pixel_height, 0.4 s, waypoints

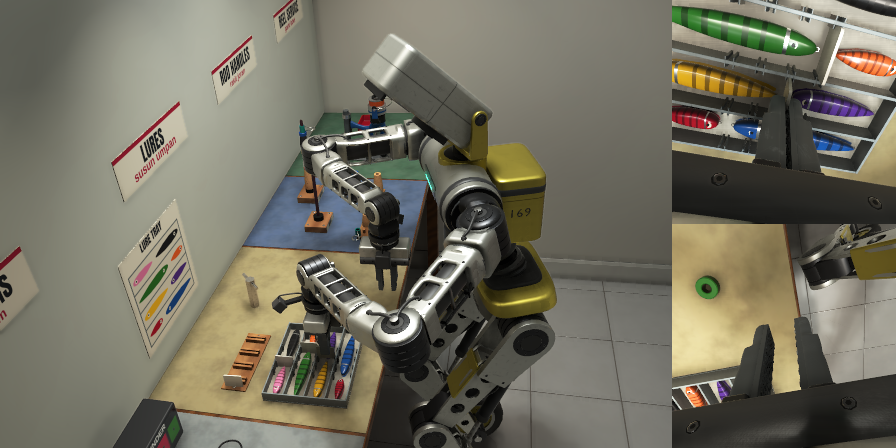R 30 943 1194, 0 100 0, 98 0 -20, 19. L -119 986 1042, 0 100 0, 20 0 98, 1. Base. Camera 1033, -5 54 84, 100 10 0

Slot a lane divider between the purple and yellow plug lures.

R386283090500500500500 L325352032500500500499 B500500500
